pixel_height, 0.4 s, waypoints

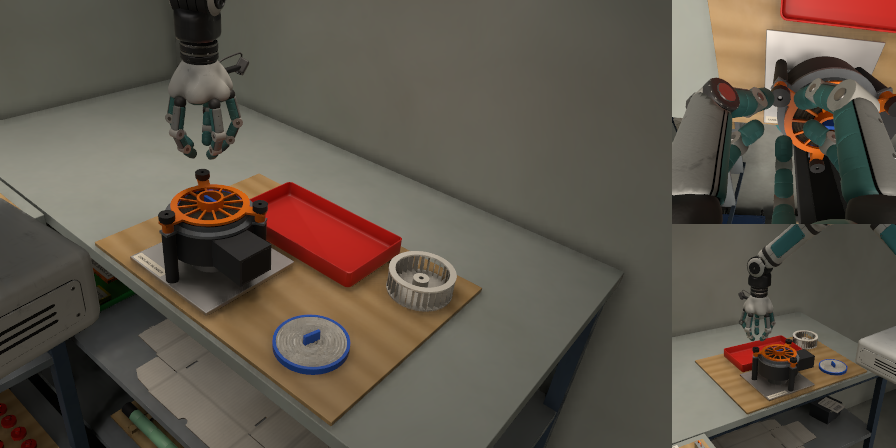R -195 450 939, 0 100 -1, 1 -1 -100, 39, tips 0 -28 147, 27 -9 146, 16 22 146, -16 22 146, -27 -9 146. Base. Camera 652, 4 53 84, 100 -7 0

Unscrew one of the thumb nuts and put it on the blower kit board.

R201170152501503500501t500500500i500500500m500500500r500500500l500500500 B500500500
